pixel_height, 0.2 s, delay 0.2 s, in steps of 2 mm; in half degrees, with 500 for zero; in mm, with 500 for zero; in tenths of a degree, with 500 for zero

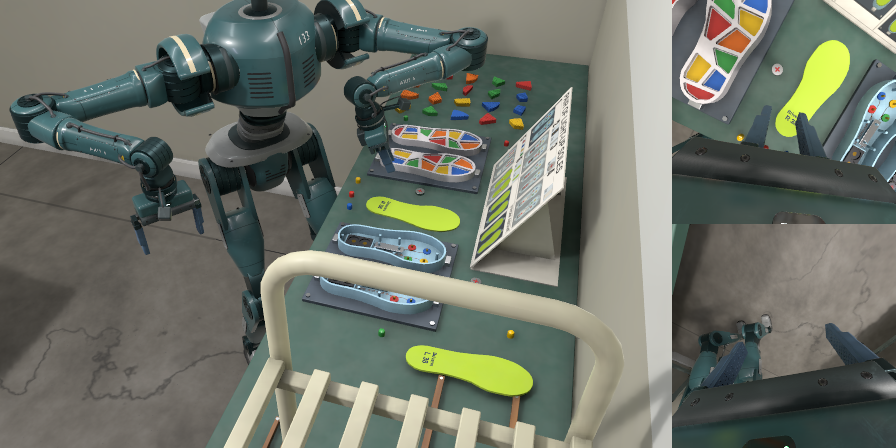R -369 878 996, 0 100 1, -86 0 -51, 110. L 111 895 1281, 35 94 -1, -2 0 -100, 35. Base. Camera 1850, -2 65 76, 100 2 0

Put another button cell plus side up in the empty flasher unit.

R172236486 L399164471499478511501
